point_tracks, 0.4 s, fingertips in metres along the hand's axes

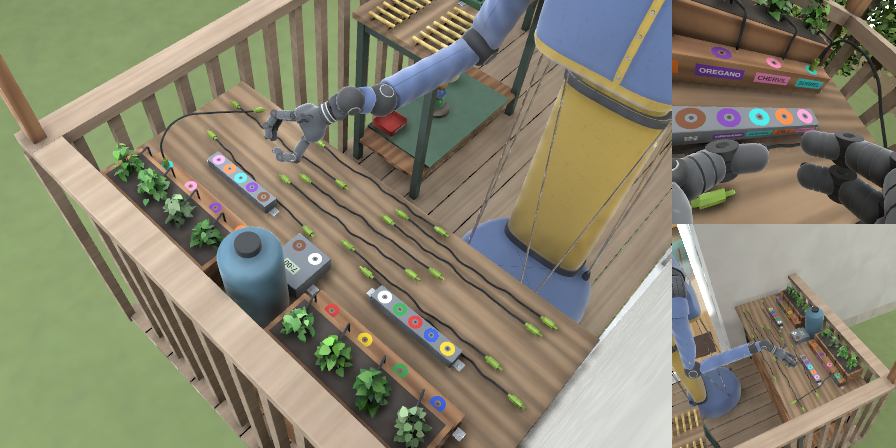R -183 -224 1701, -84 40 36, -35 -92 19, 24, tips 0 -24 159, 15 23 160, -15 22 160. Base. Camera 2195, 0 -58 -81
0: (305.3, 124.4, 1.658)
1: (273.1, 150.9, 1.697)
2: (267.9, 137.0, 1.705)
3 thumb: (0.000, -0.024, 0.159)
4 index: (0.015, 0.023, 0.160)
5 middle: (-0.015, 0.022, 0.160)
base: (0.000, 0.000, 0.000)

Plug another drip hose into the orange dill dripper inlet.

0: (319.6, 136.5, 1.607)
1: (295.3, 168.6, 1.666)
2: (284.9, 156.4, 1.663)
3 thumb: (0.000, -0.024, 0.158)
5 middle: (-0.015, 0.023, 0.160)
